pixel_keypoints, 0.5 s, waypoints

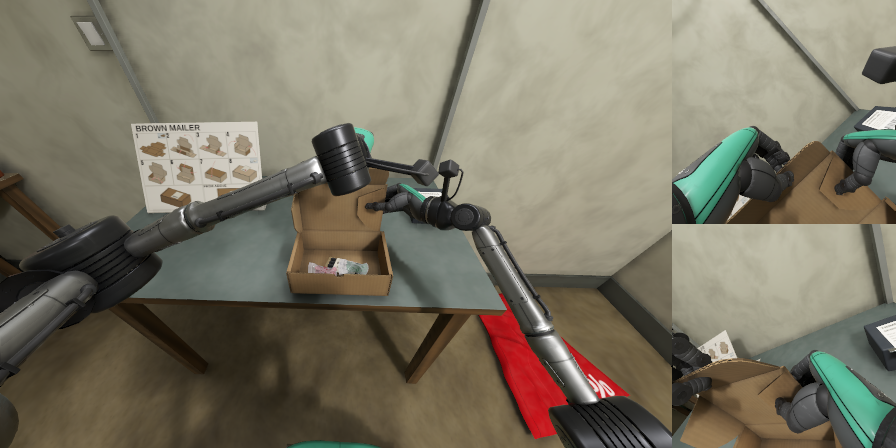R 83 -52 555, -92 18 34, 16 -62 77, 3, tips 13 38 121, 17 55 124, 3 57 124, -12 59 121, -28 61 109. L 45 -111 470, 1 29 96, -19 94 -28, 0, tips 15 -41 123, 22 -54 125, 4 -52 125, -13 -49 121, -27 -49 109. Base. Camera 1300, -1 -75 -66

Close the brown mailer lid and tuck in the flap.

R582452506531471511532467501t503519492i503484493m501491495r500498499l500498500 L526370528519432520521420520t501487495i499507497m500504498r501501500l500499500 B500500500
